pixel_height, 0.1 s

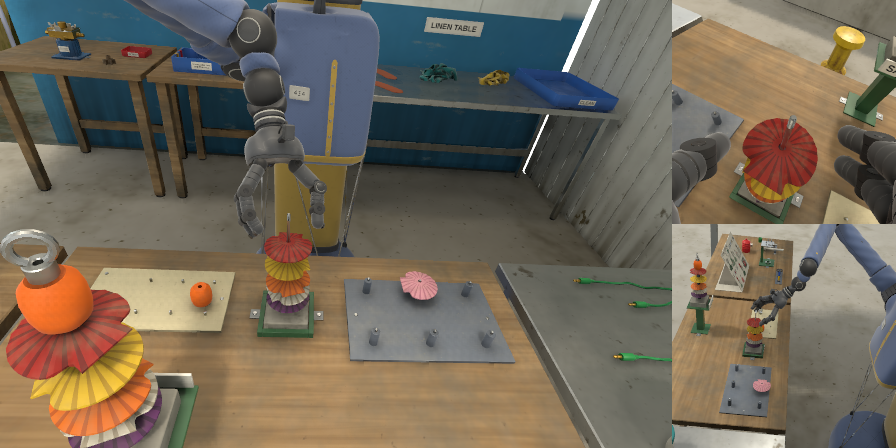R -54 413 550, 24 67 -70, -90 -11 -41, 98, tips 0 -61 177, 15 59 178, -15 60 178. Base. Camera 655, 5 60 80, 100 -9 0

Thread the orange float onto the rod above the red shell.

R284212250500500500477t500512500i500489500m500488500 B500500500
